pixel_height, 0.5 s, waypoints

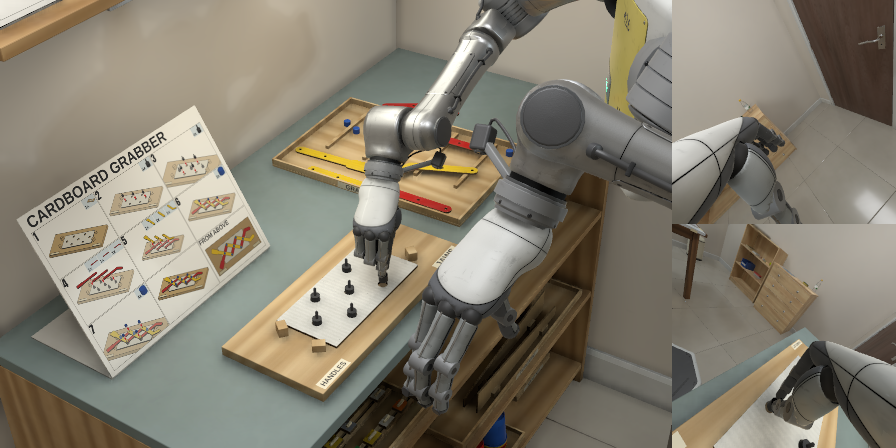R 38 1097 1418, -2 100 -6, -30 -6 -95, 0, tips 17 40 134, 18 57 136, 7 47 72, -10 45 64. L 94 679 742, 0 100 1, 72 -1 70, 104, tips 9 10 133, 25 -112 135, 6 -113 135, -11 -113 131. Base. Camera 1159, -2 58 82, 100 4 0

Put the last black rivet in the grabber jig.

R381271052499500500501t500504499i501496499m500500500r500500500 L461353480 B500500500
